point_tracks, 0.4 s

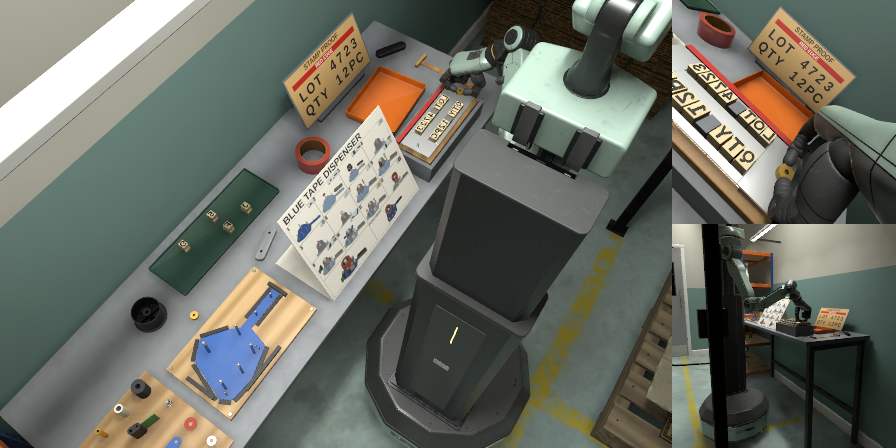R 367 -390 1779, 2 50 87, -91 -35 22, 6, tips 22 38 128, 24 73 129, 8 52 77, -13 50 69. Base. Camera 2296, -2 -50 -87
0: (465.5, 62.1, 1.675)
1: (462.8, 93.0, 1.776)
2: (454.4, 90.3, 1.782)
3: (0.022, 0.038, 0.128)
4: (0.024, 0.073, 0.129)
5: (0.008, 0.052, 0.077)
6: (-0.013, 0.050, 0.069)
base: (0.000, 0.000, 0.000)

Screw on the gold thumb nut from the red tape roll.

0: (465.4, 62.4, 1.673)
1: (461.1, 94.7, 1.772)
2: (456.3, 89.2, 1.783)
3: (0.022, 0.039, 0.128)
4: (0.024, 0.072, 0.129)
5: (0.008, 0.053, 0.076)
6: (-0.013, 0.051, 0.069)
